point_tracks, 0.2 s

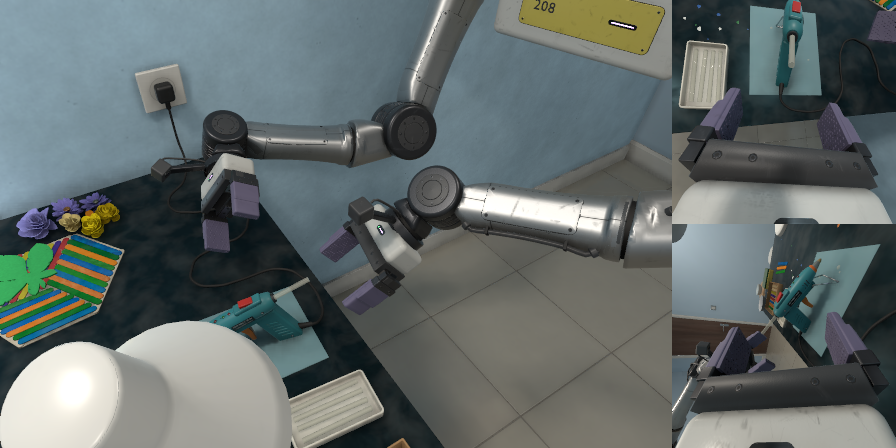R -158 5 731, 17 85 -50, -55 51 66, 94. L 12 74 696, -74 63 23, -32 -64 70, 94. Base. Camera 1348, 0 -73 -68
0: (225.0, 163.5, 0.791)
1: (246.1, 206.4, 0.693)
2: (215.0, 244.4, 0.768)
10: (409.0, 222.4, 0.668)
11: (331.1, 248.0, 0.736)
12: (357.6, 305.2, 0.657)
base: (0.000, 0.000, 0.000)

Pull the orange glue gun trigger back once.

done
